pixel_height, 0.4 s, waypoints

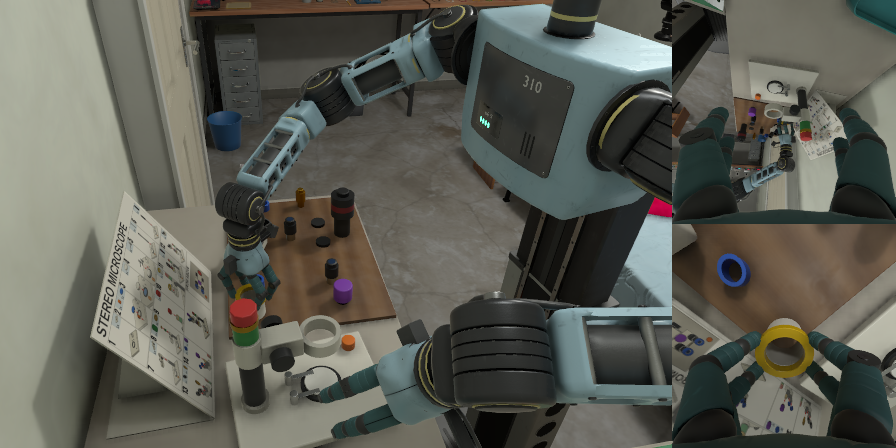R -166 719 747, -1 100 0, 84 1 -55, 45, tips 19 -30 130, 19 31 131, -19 31 131, -19 -30 131. L 63 464 337, -25 84 49, -89 0 -46, 112, tips 19 66 131, 19 -66 131, -19 -66 131, -19 66 131. Base. Camera 811, 1 59 81, 100 -1 0

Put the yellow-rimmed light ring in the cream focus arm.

R272278146500441499485t499518495i500470490m500471490r500529491 L388387347 B500500500
